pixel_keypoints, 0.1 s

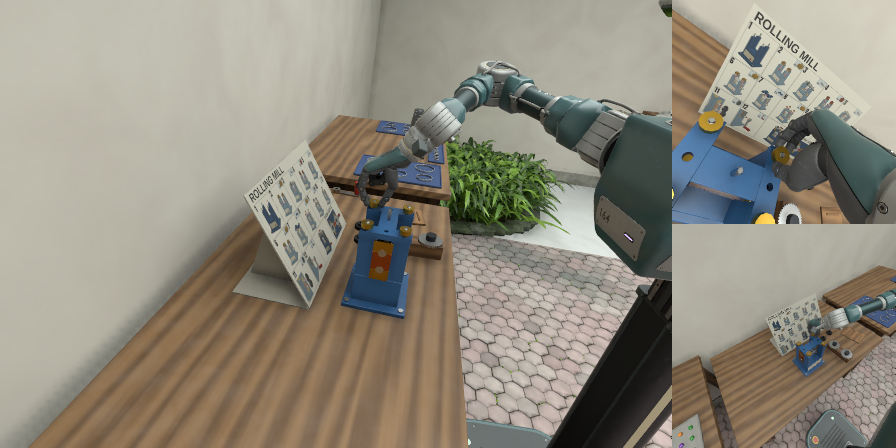R 94 -54 887, -8 87 49, -94 -22 25, 17, tips 14 32 123, 24 64 125, 6 64 124, -9 40 60, -21 40 54. Base. Camera 1362, 8 -87 -49

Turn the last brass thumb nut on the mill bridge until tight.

R544391497541466494534461500t506535482i497482493m499483492r500500499l500501499 B500500500
